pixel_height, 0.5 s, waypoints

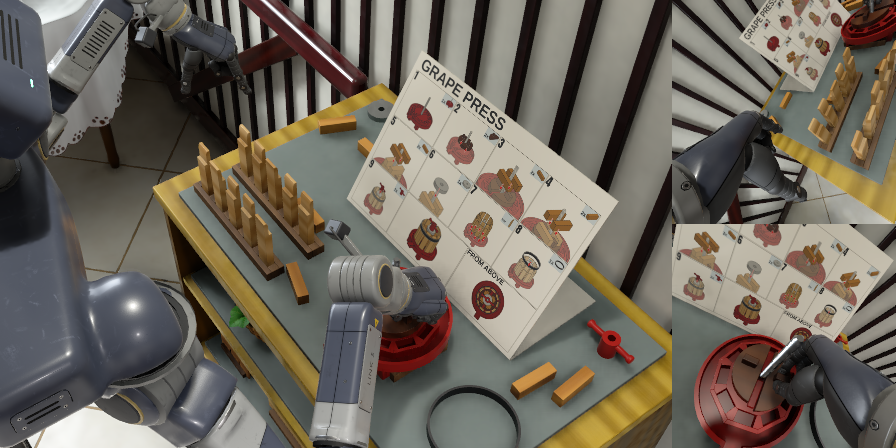R 105 1046 753, -8 99 14, 86 0 51, 1, tips 16 35 124, 17 56 126, 6 45 62, -11 43 56, -22 42 51. L -208 962 1175, 0 100 0, -100 0 0, 65, tips 15 9 124, 15 -99 126, 6 -44 74, -10 -40 66, -22 -39 60. Base. Camera 1143, 0 75 66, 100 0 0

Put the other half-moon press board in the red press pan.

R404306107500500500505t500496500i500504500m500500500r501499500l500500500 L263087171499500500501t500500500i500497499m500500499r500500500l500500500 B499500500
